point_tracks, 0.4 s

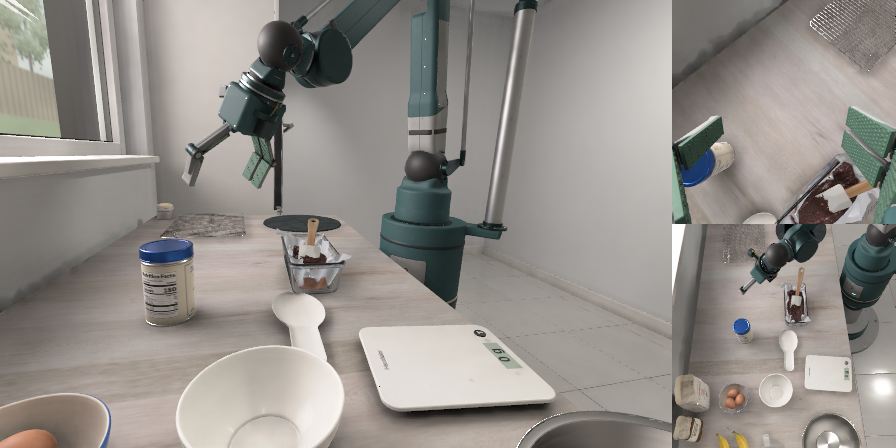R -253 -93 704, -49 78 39, 48 -13 87, 164. Camera 288, 5 -98 -21
0: (242.3, 133.5, 0.657)
1: (185.1, 181.8, 0.624)
2: (251.2, 180.7, 0.784)

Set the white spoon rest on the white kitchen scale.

0: (248.9, 132.4, 0.649)
1: (186.4, 172.0, 0.633)
2: (265.4, 193.5, 0.739)
